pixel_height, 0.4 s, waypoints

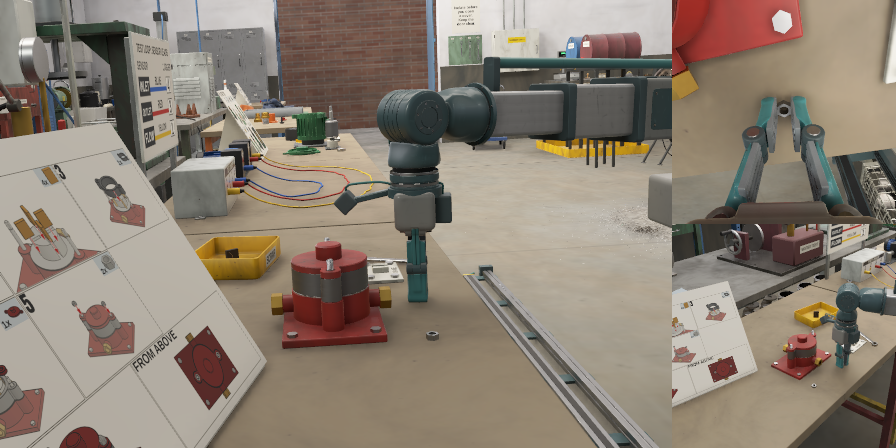R 94 286 963, 0 100 0, 13 0 99, 12. Base. Camera 302, -1 20 98, 100 5 0

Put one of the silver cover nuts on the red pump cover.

R403259057500506500488 B500500500
